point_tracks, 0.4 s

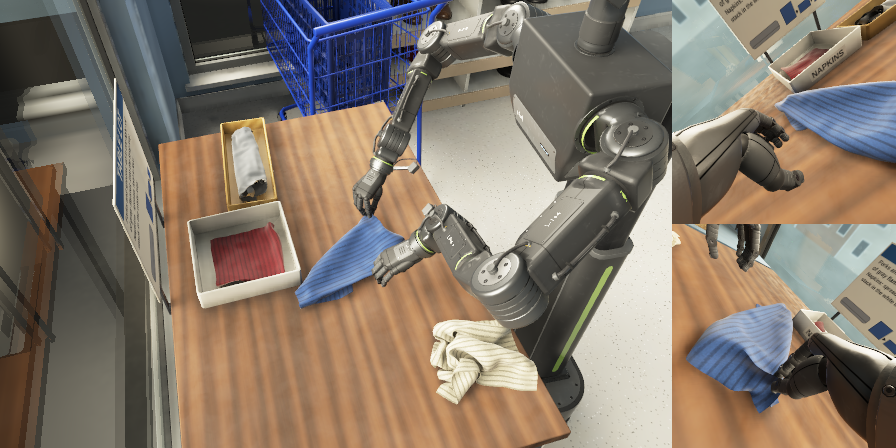R 89 -28 1457, 1 79 61, -71 43 -55, 0, tips 12 30 106, 16 42 105, 2 40 106, -11 39 102, -23 40 91. L 129 109 1276, -2 57 82, 98 -16 14, 42, tips 13 -12 104, 18 -67 105, 3 -67 105, -11 -67 102, -24 -68 92. Base. Camera 1906, -3 -67 -74
0: (370.0, 174.1, 1.384)
1: (371.1, 210.8, 1.462)
2: (366.0, 214.0, 1.451)
3: (0.012, 0.030, 0.106)
4: (0.016, 0.042, 0.105)
5: (0.002, 0.040, 0.106)
6: (-0.011, 0.039, 0.102)
7: (-0.023, 0.040, 0.091)
10: (396.6, 241.5, 1.178)
11: (403.5, 267.6, 1.281)
12: (377.6, 272.2, 1.272)
13: (0.013, -0.012, 0.104)
14: (0.018, -0.067, 0.105)
15: (0.003, -0.067, 0.105)
16: (-0.011, -0.067, 0.102)
17: (-0.024, -0.068, 0.092)
base: (0.000, 0.000, 0.000)

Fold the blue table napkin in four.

0: (369.9, 172.5, 1.375)
1: (370.5, 209.8, 1.453)
2: (365.2, 212.9, 1.442)
3: (0.016, 0.056, 0.095)
4: (0.016, 0.028, 0.099)
5: (0.004, 0.032, 0.102)
7: (-0.023, 0.039, 0.091)
10: (397.2, 241.5, 1.174)
11: (403.7, 267.4, 1.277)
12: (377.5, 271.8, 1.269)
16: (-0.010, -0.067, 0.102)
17: (-0.023, -0.069, 0.092)
